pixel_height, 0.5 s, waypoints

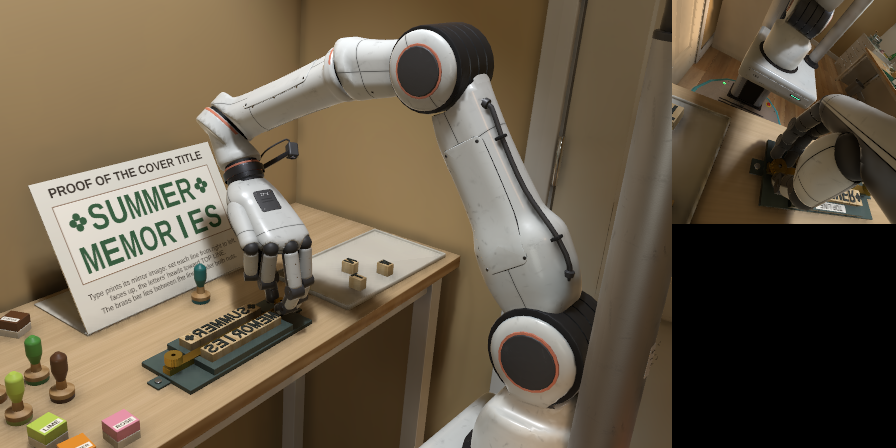R -65 535 1008, 0 100 0, 58 0 -82, 16, tips 17 49 175, 34 86 178, 9 86 178, -14 60 80, -31 59 72. Base. Camera 571, 2 37 93, 100 -5 0

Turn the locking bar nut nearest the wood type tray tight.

R279293041499440502503t498498500i500504500m500500499r500500500l501500500 B500500500
